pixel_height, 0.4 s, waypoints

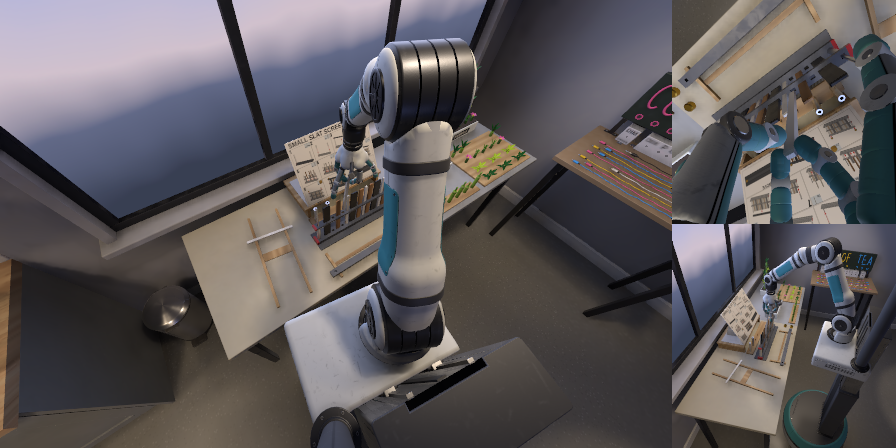R 51 649 617, 0 100 0, -55 0 84, 13, tips 0 -11 142, 89 -29 145, 12 11 145, -12 10 145, -89 -29 145. Base. Camera 1015, 0 83 55, 100 0 0

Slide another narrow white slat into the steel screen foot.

R348183343500500500488t500500500i500500500m494499498r505500499l500500501 B500500500
